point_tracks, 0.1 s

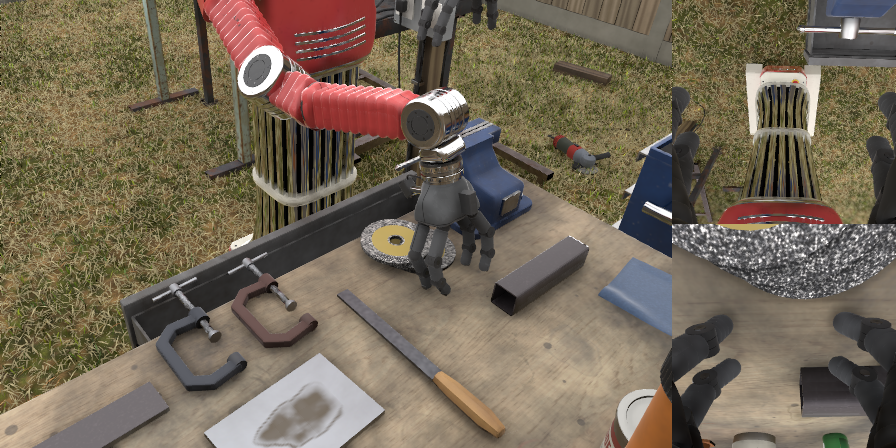R 180 71 908, 19 91 36, 78 -36 51, 70, tips 18 -43 147, 18 42 147, -18 42 147, -18 -42 147. L 223 -358 1101, -3 79 61, -78 36 -51, 126, tips 18 74 147, 18 -74 147, -18 -74 147, -18 74 147. Camera 628, 3 -80 -61
0: (444.4, 196.0, 0.865)
1: (433.6, 282.4, 0.885)
2: (474.1, 258.5, 0.931)
3: (0.018, -0.043, 0.147)
4: (0.018, 0.042, 0.147)
5: (-0.018, 0.042, 0.147)
6: (-0.018, -0.042, 0.147)
10: (467.6, -43.2, 1.028)
11: (429.1, 34.9, 1.063)
12: (483.1, 19.0, 1.138)
13: (0.018, 0.074, 0.147)
14: (0.018, -0.074, 0.147)
15: (-0.018, -0.074, 0.147)
16: (-0.018, 0.074, 0.147)

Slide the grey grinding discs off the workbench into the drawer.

0: (443.9, 199.3, 0.868)
1: (433.2, 285.3, 0.889)
2: (473.5, 261.3, 0.934)
3: (0.018, -0.043, 0.146)
4: (0.018, 0.043, 0.147)
5: (-0.018, 0.043, 0.147)
6: (-0.018, -0.043, 0.147)
10: (467.4, -43.3, 1.028)
11: (429.0, 34.8, 1.063)
12: (483.1, 18.9, 1.138)
